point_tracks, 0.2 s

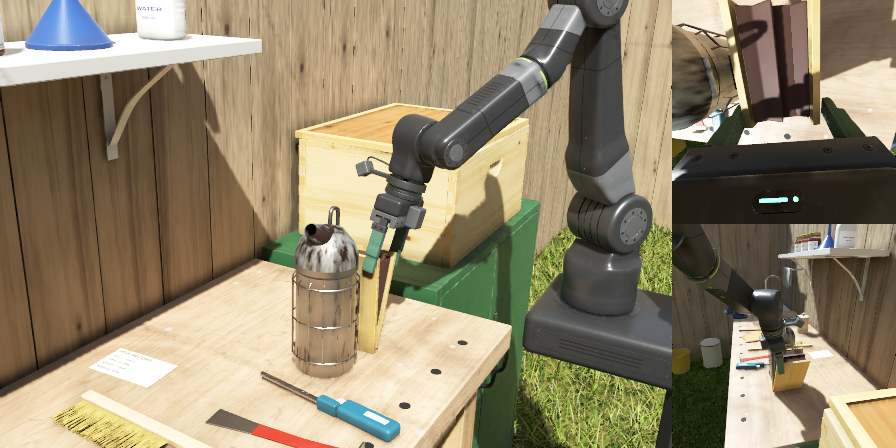R 80 66 1246, -28 94 21, 46 -6 89, 90. Camera 611, 2 -94 -33
0: (401.0, 195.9, 1.222)
1: (367.4, 264.3, 1.197)
2: (392.7, 257.6, 1.295)

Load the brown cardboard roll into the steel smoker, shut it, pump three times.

0: (400.1, 195.9, 1.218)
1: (368.9, 264.5, 1.202)
2: (391.2, 257.7, 1.287)
